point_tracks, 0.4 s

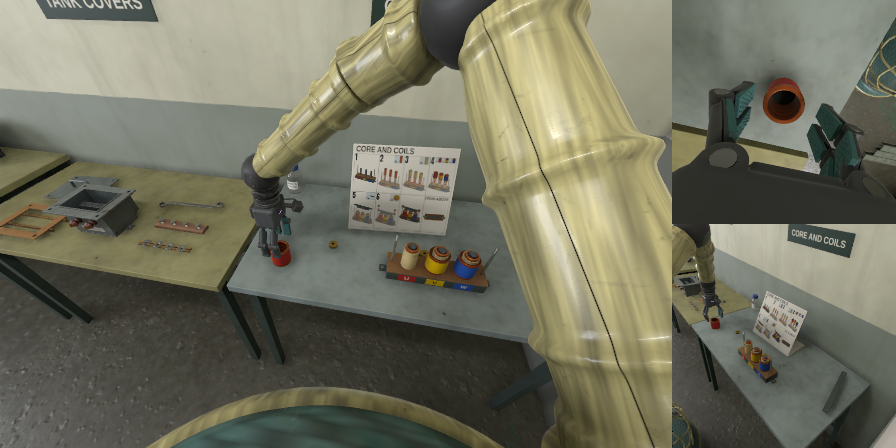R -169 51 761, 1 73 68, -19 67 -72, 79. Base. Camera 641, 0 -73 -68
0: (268.8, 208.4, 0.679)
1: (282.0, 228.8, 0.796)
2: (269.9, 253.5, 0.725)
base: (0.000, 0.000, 0.000)

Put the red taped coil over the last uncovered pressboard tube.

0: (271.3, 217.4, 0.700)
1: (283.4, 235.8, 0.818)
2: (271.8, 260.6, 0.747)
